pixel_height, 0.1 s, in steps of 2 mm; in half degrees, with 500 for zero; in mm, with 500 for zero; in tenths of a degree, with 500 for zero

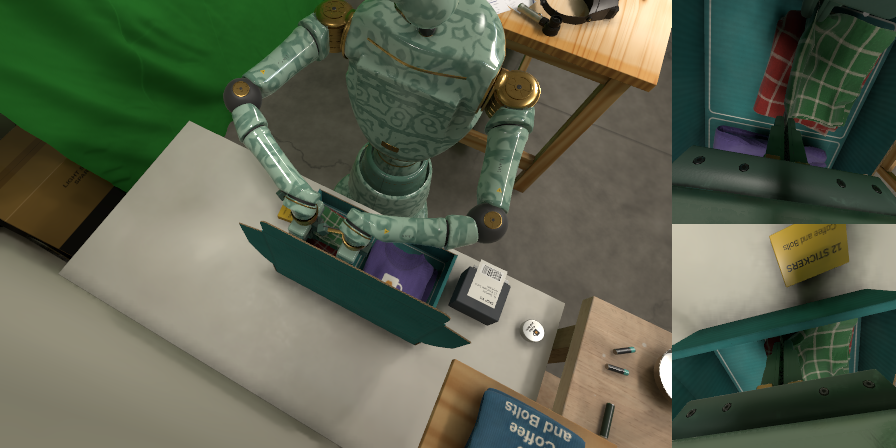R -54 1026 410, 5 100 -2, 48 -1 88, 2. L 61 1025 349, -5 100 3, 46 -1 89, 3. Base. Camera 1864, 2 92 39, 100 -2 0

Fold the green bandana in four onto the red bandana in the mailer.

R308235411500500501499 L348256412499500500499 B500500500
